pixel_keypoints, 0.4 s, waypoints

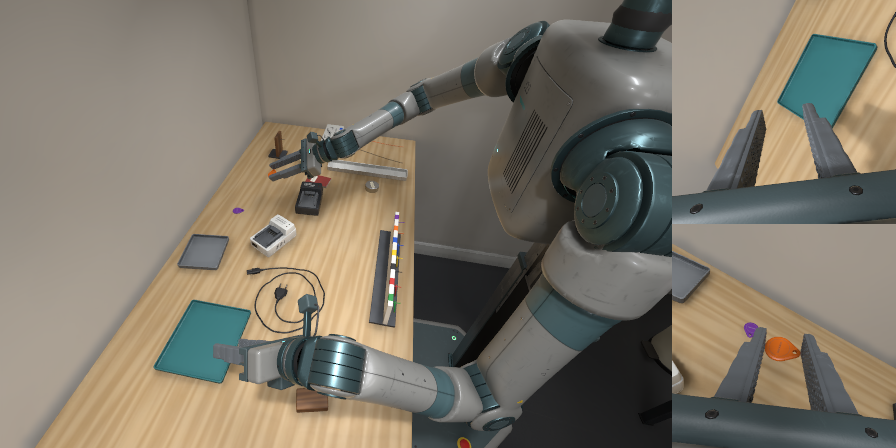R -206 -174 1084, -90 27 36, -6 -86 50, 39. L -196 235 618, -77 14 63, 64 10 76, 42. Base. Camera 802, 4 -71 -70

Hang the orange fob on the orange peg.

R506405474475439464470418442 L437694500410679500381689500 B500500500
